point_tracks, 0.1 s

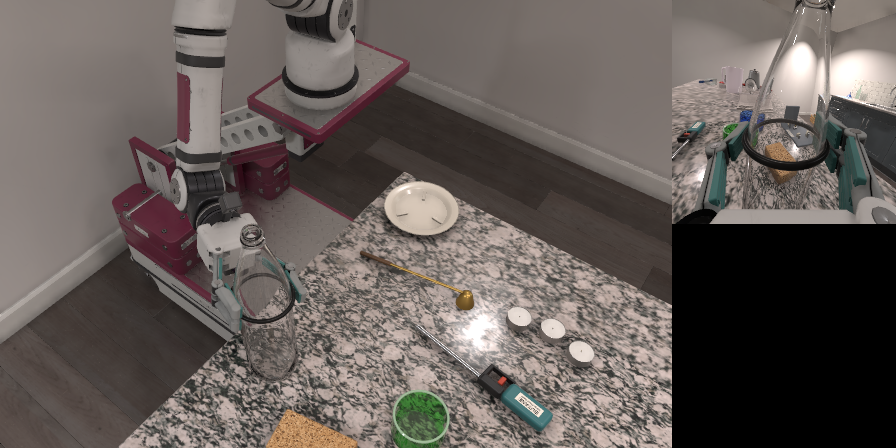R -91 103 814, 50 64 -58, -85 25 -46, 81. Camera 1752, 0 -68 -74
0: (229.4, 241.2, 0.883)
1: (299.8, 289.5, 0.837)
2: (230.1, 313.5, 0.790)

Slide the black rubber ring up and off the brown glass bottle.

0: (229.4, 240.6, 0.883)
1: (298.5, 288.2, 0.833)
2: (231.7, 313.7, 0.793)
